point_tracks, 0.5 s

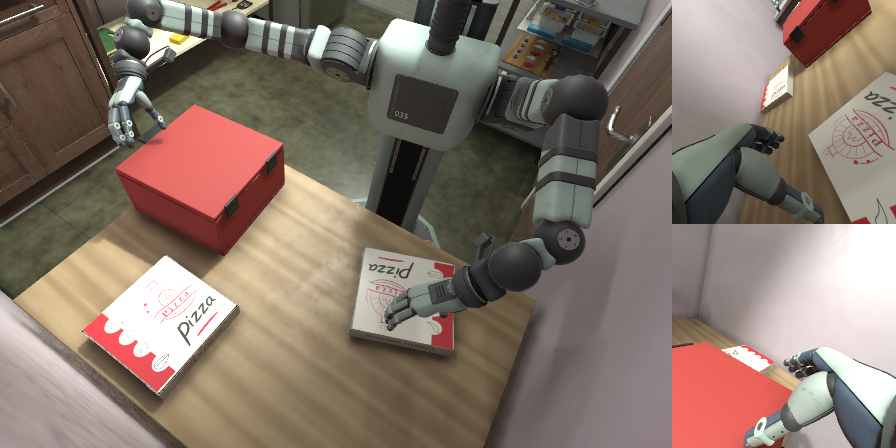R -402 -194 847, 34 86 38, -35 49 -80, 81, tips 13 -10 103, 18 89 104, 4 90 105, -10 90 102. L 143 160 709, -10 62 78, 99 1 11, 81, tips 13 11 103, 18 -89 104, 3 -90 105, -11 -90 103. Base. Camera 800, 8 -58 -81
0: (113.6, 74.9, 0.802)
1: (161.6, 124.5, 0.887)
2: (126.9, 139.3, 0.807)
3: (0.013, -0.010, 0.103)
4: (0.018, 0.089, 0.104)
5: (0.004, 0.090, 0.105)
6: (-0.010, 0.090, 0.102)
10: (435.2, 278.4, 0.616)
11: (442.9, 312.7, 0.715)
12: (387.8, 313.5, 0.704)
13: (0.013, 0.011, 0.103)
14: (0.018, -0.089, 0.104)
15: (0.003, -0.090, 0.105)
16: (-0.011, -0.090, 0.103)
base: (0.000, 0.000, 0.000)

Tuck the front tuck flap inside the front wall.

0: (95.3, 70.6, 0.876)
1: (147.5, 112.9, 0.946)
2: (111.1, 127.4, 0.873)
3: (0.012, -0.010, 0.103)
4: (0.018, 0.088, 0.104)
6: (-0.010, 0.090, 0.103)
10: (435.3, 278.5, 0.616)
11: (442.9, 312.7, 0.715)
12: (387.8, 313.5, 0.704)
13: (0.013, 0.010, 0.103)
16: (-0.011, -0.089, 0.102)
